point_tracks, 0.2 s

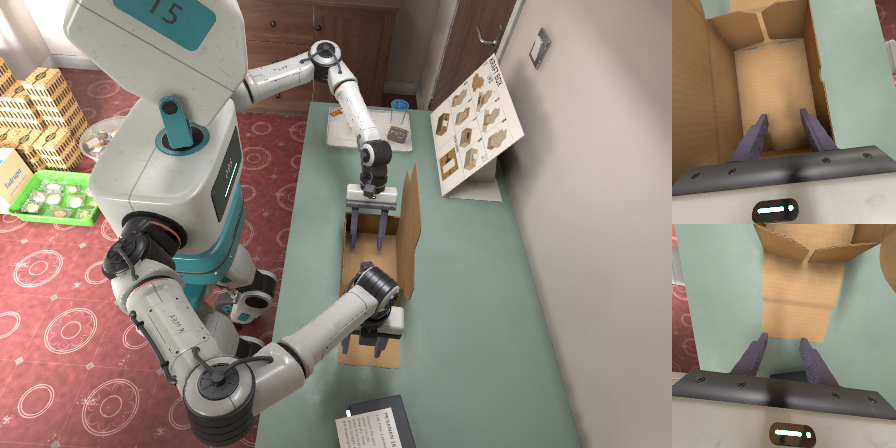R 56 276 887, -5 64 77, 99 10 -2, 60. L 84 54 1108, -6 88 47, -100 -8 2, 60. Base. Camera 927, 5 -62 -78
0: (366.6, 323.8, 0.794)
1: (342.5, 345.9, 0.887)
2: (378.4, 349.9, 0.886)
10: (369.7, 203.5, 1.051)
11: (350.8, 241.5, 1.109)
12: (379.7, 243.8, 1.107)
base: (0.000, 0.000, 0.000)

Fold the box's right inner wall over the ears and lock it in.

0: (364.2, 344.2, 0.807)
1: (340.4, 365.5, 0.897)
2: (375.8, 369.5, 0.896)
10: (369.4, 206.4, 1.064)
11: (349.9, 244.1, 1.118)
12: (378.4, 246.9, 1.117)
